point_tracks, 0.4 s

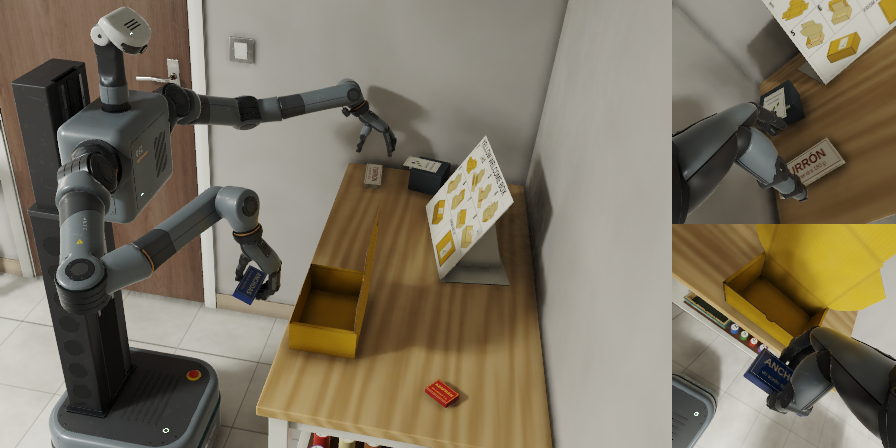R -191 137 1566, -42 73 54, 89 45 8, 43, tips 17 12 123, 26 72 125, 6 71 125, -15 71 121. L 130 -249 2265, -6 86 51, -99 -10 6, 88, tips 17 6 124, 28 -99 125, 6 -99 125, -17 -99 121. Base. Camera 1870, 6 -85 -53
0: (271.5, 245.1, 1.501)
1: (240.4, 275.9, 1.563)
2: (264.8, 287.8, 1.568)
3: (0.017, 0.012, 0.123)
4: (0.026, 0.072, 0.125)
5: (0.006, 0.071, 0.125)
6: (-0.015, 0.071, 0.121)
10: (376.8, 115.3, 2.203)
11: (357.6, 147.3, 2.268)
12: (389.8, 150.4, 2.262)
13: (0.017, 0.006, 0.124)
14: (0.028, -0.099, 0.125)
15: (0.006, -0.099, 0.125)
16: (-0.017, -0.099, 0.121)
base: (0.000, 0.000, 0.000)

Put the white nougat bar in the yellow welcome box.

0: (271.5, 245.0, 1.501)
1: (243.3, 277.3, 1.564)
2: (262.0, 286.3, 1.568)
3: (0.018, 0.030, 0.121)
4: (0.025, 0.062, 0.123)
5: (0.006, 0.066, 0.124)
6: (-0.015, 0.069, 0.120)
10: (376.7, 123.8, 2.221)
11: (357.7, 155.2, 2.286)
12: (389.6, 158.4, 2.279)
14: (0.029, -0.099, 0.125)
